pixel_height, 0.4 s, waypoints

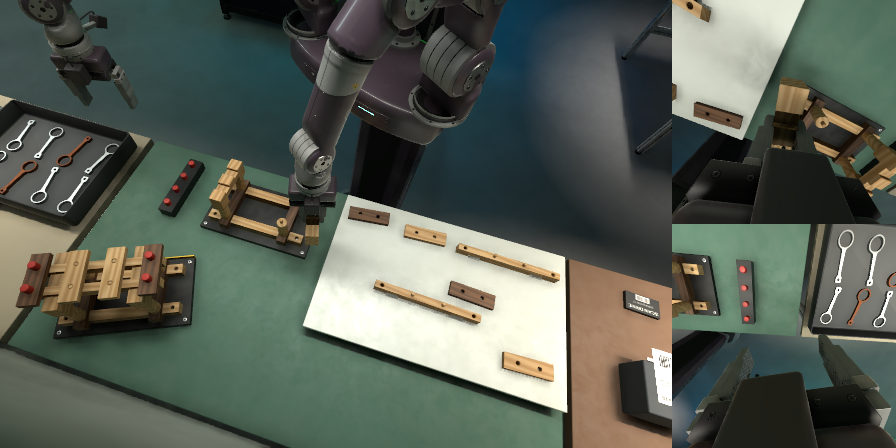R -490 595 629, 0 100 0, -100 0 4, 94. L -16 694 395, 0 100 -1, -100 0 1, 30. Base. Camera 819, 5 88 47, 100 -5 0

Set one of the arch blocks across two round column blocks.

R108099224 L291197121501527500492 B500500500
